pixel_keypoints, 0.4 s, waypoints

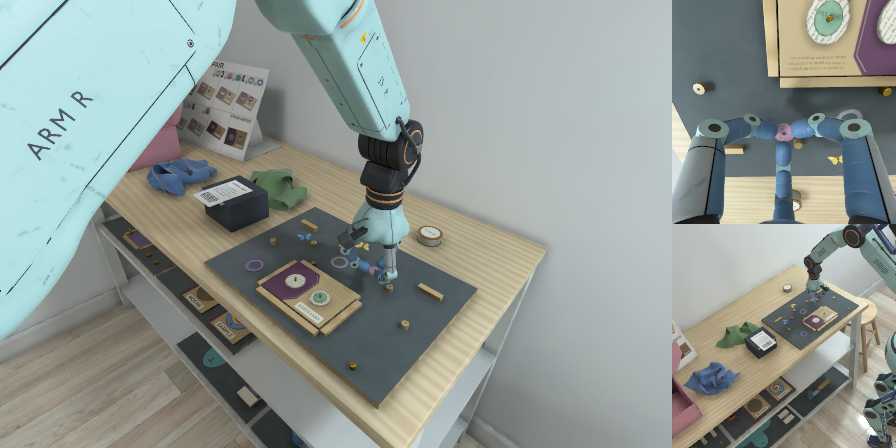R 72 88 671, -3 84 54, -29 -53 80, 18, tips 0 -17 132, 15 8 133, -15 8 133. Base. Camera 483, 3 -84 -54

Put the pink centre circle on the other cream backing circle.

R488487490488576499485565482t500508495i488494492m512493492 B500500500
